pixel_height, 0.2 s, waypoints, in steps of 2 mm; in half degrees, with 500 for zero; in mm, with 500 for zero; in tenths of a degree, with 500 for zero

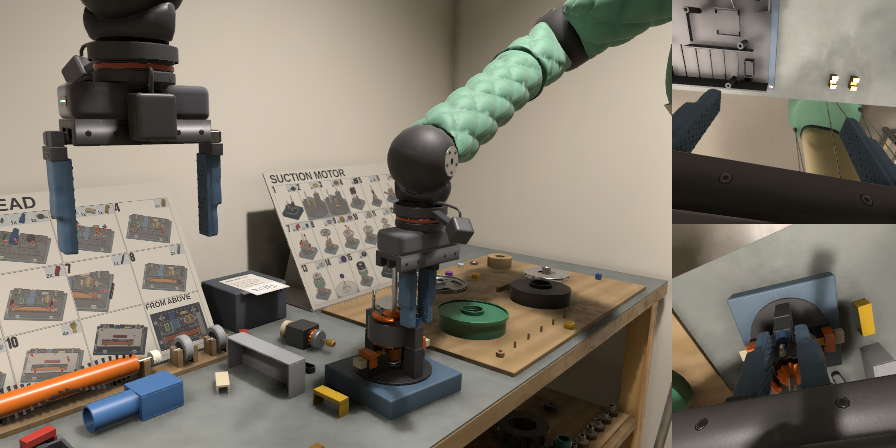R 111 262 742, 0 100 1, -78 1 -63, 21. L -164 98 488, 0 100 0, 79 0 62, 110. Base. Camera 1204, 0 18 98, 100 -1 0

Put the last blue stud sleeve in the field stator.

R417305477499500500500 L142228553500500500500 B500500500
